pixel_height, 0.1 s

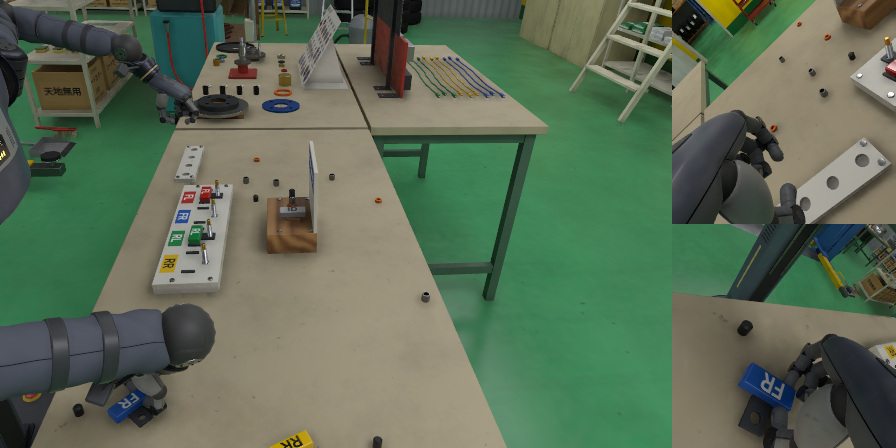R -264 622 500, -4 100 3, -78 -5 62, 11, tips 18 28 107, 18 63 108, 6 43 74, -10 40 66, -22 39 60. L -398 498 1286, 6 100 0, -100 6 2, 14, tips 18 -26 106, 18 -67 108, 6 -44 74, -10 -40 66, -21 -39 59. Base. Camera 621, 2 52 85, 100 -3 0

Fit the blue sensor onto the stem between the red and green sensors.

R142397000500500500489t500505497i501494497m500500497r500500497l501500498 L180124123500500500501t500501501i500501500m500500500l500500499 B500500500
